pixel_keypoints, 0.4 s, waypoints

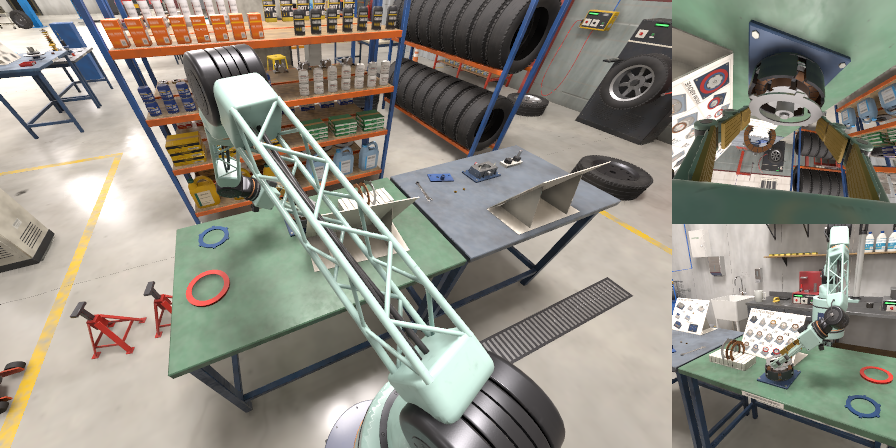R -162 -93 1147, 64 16 76, -55 -59 59, 127. Base. Camera 1712, 0 -71 -71

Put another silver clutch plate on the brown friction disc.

R443460503470482506457458499 B500500500
